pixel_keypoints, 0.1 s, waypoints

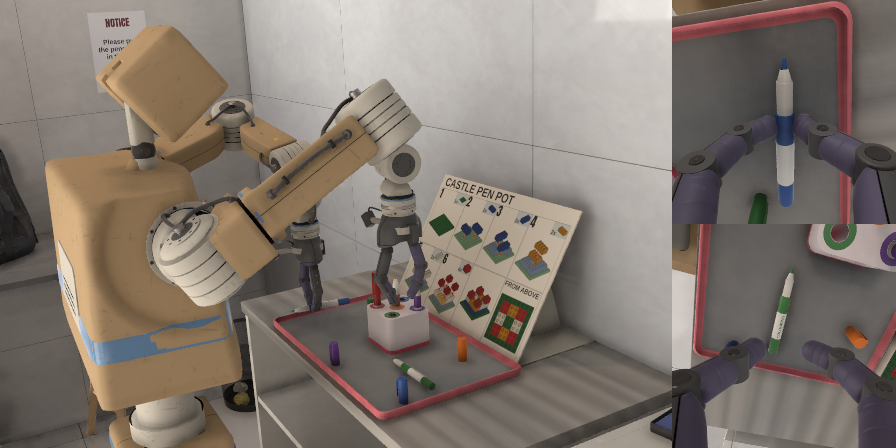R 116 122 1299, 7 96 28, 78 -23 59, 25, tips 0 -21 146, 0 21 147. L -49 167 1569, 9 97 23, -35 -19 92, 8, tips 0 13 146, 0 -12 146. Base. Camera 1439, -7 -96 -27

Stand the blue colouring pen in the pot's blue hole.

R561504500554608499575596501t500500500i500500500 L483498501491584475497582482t500491496i500512495 B500500500
